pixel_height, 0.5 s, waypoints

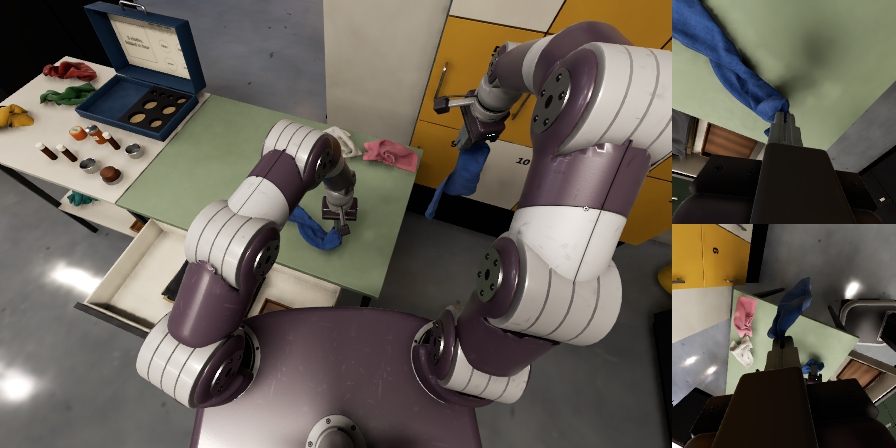R 291 503 504, 5 97 25, 14 24 -96, 4. L 10 796 450, 1 100 0, 100 -1 -6, 3. Base. Head 0 60. Camera 1024, 0 87 50, 100 0 0

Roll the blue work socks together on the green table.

R463141521500500500496 L355233180500495500499 B500500500
